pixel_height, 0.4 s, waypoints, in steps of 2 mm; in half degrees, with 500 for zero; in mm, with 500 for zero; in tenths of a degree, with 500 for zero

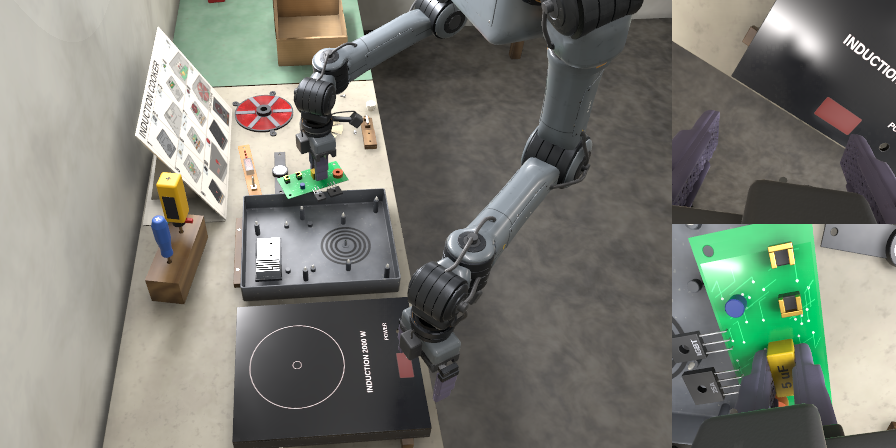R -41 1029 1128, 1 100 0, -41 1 91, 17. L 144 965 575, 0 100 0, -47 0 88, 94. Base. Camera 1900, 0 73 68, 100 0 0

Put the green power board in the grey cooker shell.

R314182436500549501483 L423367468
